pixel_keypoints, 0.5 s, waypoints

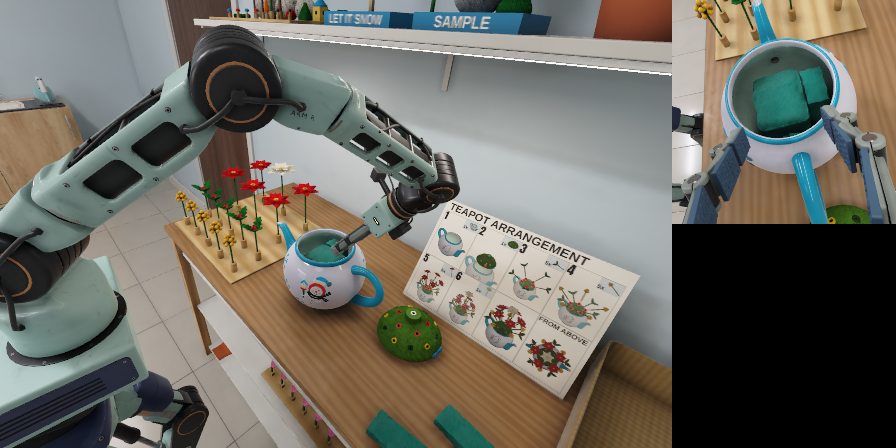R 35 41 757, -49 42 76, 67 -38 64, 78. Base. Camera 666, 4 -84 -53

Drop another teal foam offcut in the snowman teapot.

R555506434530588399558562405 B500500500
